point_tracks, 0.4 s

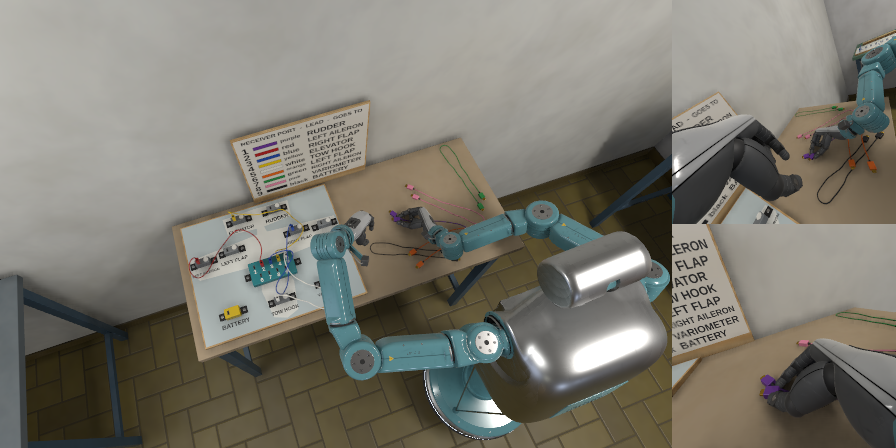R 230 -16 1493, -79 6 61, 25 -88 41, 3, tips 17 34 125, 16 60 126, 6 45 63. L 93 30 1219, 32 35 88, -35 91 -23, 15, tips 15 -26 124, 15 -68 125, 7 -44 75. Base. Camera 1356, -2 -43 -90
0: (431.9, 215.8, 1.419)
1: (399.7, 221.2, 1.488)
2: (400.9, 215.5, 1.498)
3: (0.017, 0.034, 0.125)
4: (0.016, 0.060, 0.126)
5: (0.006, 0.045, 0.063)
10: (355.9, 218.4, 1.113)
11: (365.4, 238.9, 1.215)
12: (369.4, 227.7, 1.223)
13: (0.015, -0.026, 0.124)
14: (0.015, -0.068, 0.125)
15: (0.007, -0.044, 0.075)
base: (0.000, 0.000, 0.000)

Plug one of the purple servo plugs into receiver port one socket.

0: (432.9, 213.7, 1.407)
1: (400.6, 219.2, 1.477)
2: (401.6, 214.2, 1.485)
3: (0.016, 0.049, 0.120)
4: (0.018, 0.043, 0.120)
10: (355.6, 218.2, 1.113)
11: (365.2, 238.8, 1.215)
12: (369.2, 227.6, 1.223)
